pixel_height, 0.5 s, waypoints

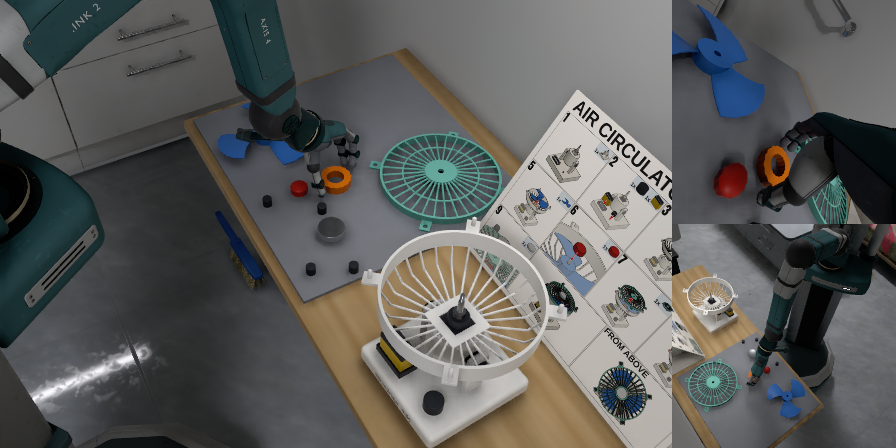R -9 897 909, 19 98 -11, 51 0 86, 70, tips 15 4 124, 21 89 125, 4 89 125. Base. Camera 926, -1 75 66, 100 1 0

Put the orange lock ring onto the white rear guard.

R333176022500500500493t500507500i500494500m500494500 B500500500
